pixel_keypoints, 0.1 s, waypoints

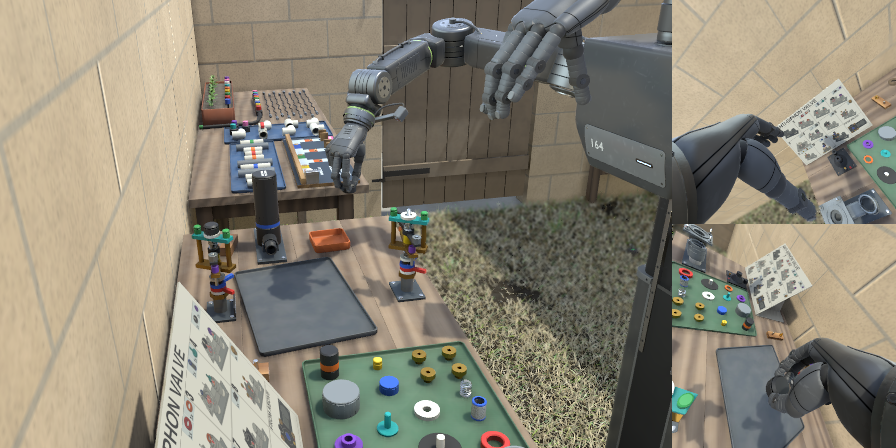R 29 -82 1232, 3 92 40, -58 34 -74, 20, tips 12 23 104, 20 55 105, 5 57 105, -9 36 47, -18 35 43. L 189 -117 574, 3 92 40, 96 -14 26, 81, tips 13 10 103, 18 -89 104, 3 -90 105, -11 -90 102, -24 -88 86. Base. Camera 1522, -3 -91 -40

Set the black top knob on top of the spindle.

R512351499517436495510441504t503517495i499492498m500492497r500499501l501499501 L713123497745307498652322498 B479480500
